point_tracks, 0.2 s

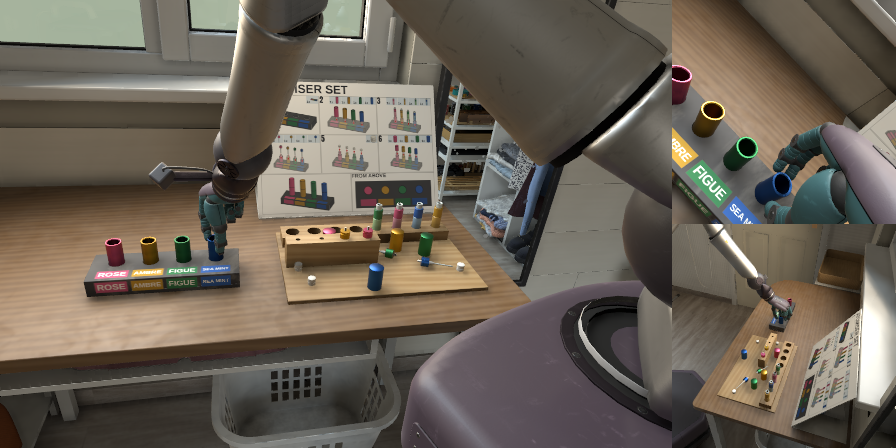R -206 27 793, -10 86 50, -44 -49 75, 30, tips 14 25 124, 24 69 126, 6 69 125, -10 40 62, -22 39 56. Camera 479, 7 -88 -47
0: (212.7, 175.3, 0.732)
1: (218.8, 246.6, 0.774)
2: (211.7, 231.7, 0.811)
3: (0.014, 0.025, 0.124)
4: (0.024, 0.069, 0.126)
5: (0.006, 0.069, 0.125)
6: (-0.010, 0.040, 0.062)
7: (-0.022, 0.039, 0.056)

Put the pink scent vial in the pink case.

0: (214.5, 159.5, 0.722)
1: (220.6, 232.7, 0.763)
2: (213.5, 218.1, 0.801)
3: (0.015, 0.025, 0.124)
6: (-0.010, 0.040, 0.064)
7: (-0.021, 0.039, 0.057)
